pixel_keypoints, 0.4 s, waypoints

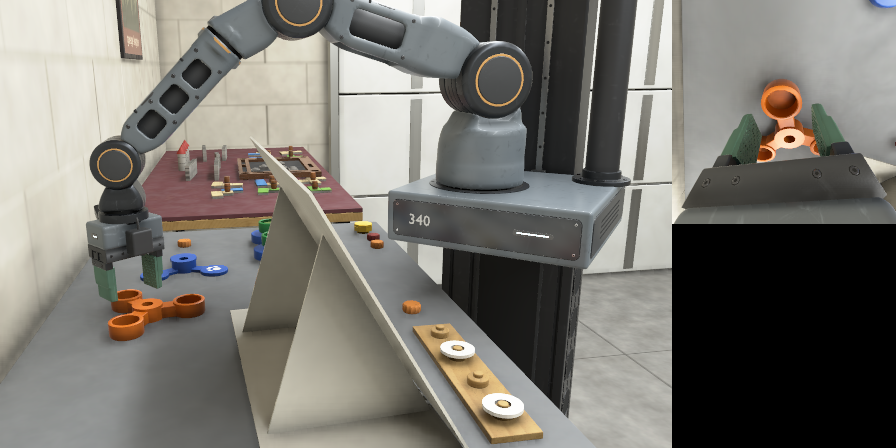R -312 92 929, 1 97 25, 67 -19 72, 63. Base. Camera 360, -1 -97 -25

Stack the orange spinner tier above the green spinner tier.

R288494511270619511318596510 B500500500
